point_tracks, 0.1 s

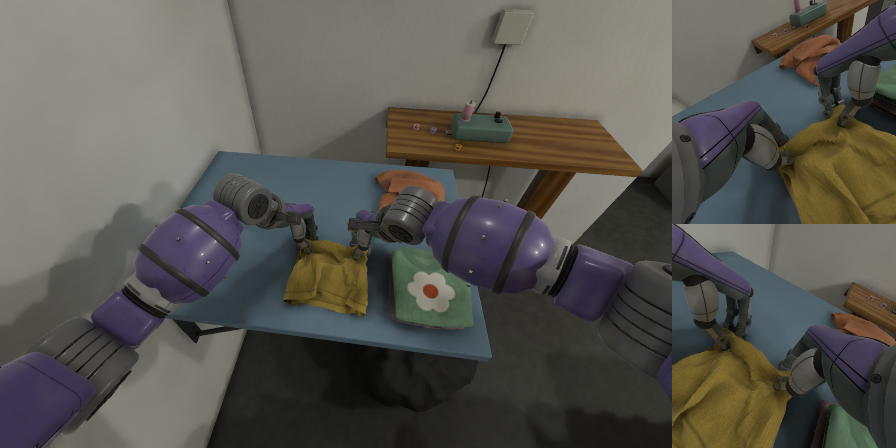R 44 58 650, -25 73 63, -7 -67 74, 3, tips 15 35 125, 21 52 126, 2 53 126, -12 47 121. L -59 47 656, 21 78 59, -33 63 -70, 4, tips 15 -37 125, 21 -55 127, 4 -55 126, -13 -48 122. Base. Head 8 48. Camera 544, 0 -67 -74
0: (373.2, 207.5, 0.573)
1: (355.7, 253.2, 0.641)
2: (354.4, 245.7, 0.658)
3: (0.015, 0.035, 0.125)
4: (0.021, 0.052, 0.126)
5: (0.002, 0.053, 0.126)
6: (-0.012, 0.047, 0.121)
10: (292.5, 199.4, 0.585)
11: (306.3, 247.8, 0.648)
12: (310.5, 240.6, 0.665)
13: (0.015, -0.037, 0.125)
14: (0.021, -0.055, 0.127)
15: (0.004, -0.055, 0.126)
16: (-0.013, -0.048, 0.122)
base: (0.000, 0.000, 0.000)
head: (0.139, 0.836)

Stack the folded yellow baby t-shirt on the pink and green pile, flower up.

0: (374.1, 204.8, 0.561)
1: (356.0, 250.9, 0.631)
2: (354.8, 244.1, 0.645)
3: (0.022, 0.081, 0.098)
4: (0.018, 0.023, 0.110)
5: (0.005, 0.038, 0.117)
6: (-0.012, 0.047, 0.122)
10: (291.7, 196.6, 0.574)
11: (306.2, 245.2, 0.639)
12: (309.8, 239.0, 0.653)
13: (0.022, -0.083, 0.098)
14: (0.019, -0.026, 0.111)
15: (0.005, -0.041, 0.118)
16: (-0.012, -0.047, 0.122)
